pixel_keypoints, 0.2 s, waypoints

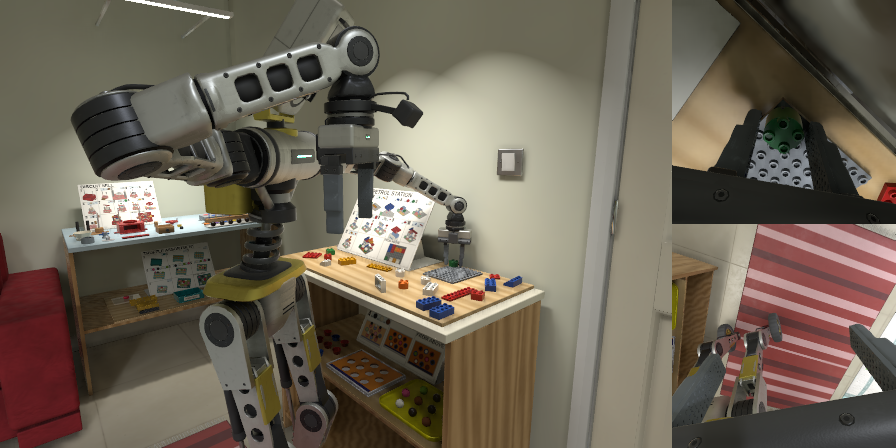R 22 -11 551, 2 98 18, -38 18 -91, 110. L 427 137 1443, 1 98 18, 91 6 -41, 40. Base. Camera 442, -2 -98 -18

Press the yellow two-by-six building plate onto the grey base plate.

R513356499 L617504499624554499607552499 B500500500
